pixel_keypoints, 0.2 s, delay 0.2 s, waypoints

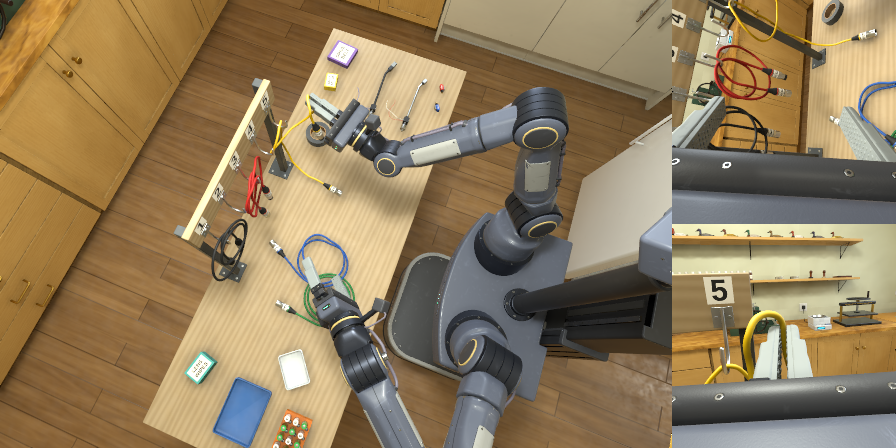R -54 -281 937, -81 -58 -4, 57 -80 18, 5. L -28 107 893, -35 -70 61, 50 41 76, 110. Base. Camera 1222, -1 -28 -96

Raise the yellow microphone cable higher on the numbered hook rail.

R521355496470329493474318484 L506641500 B500500500
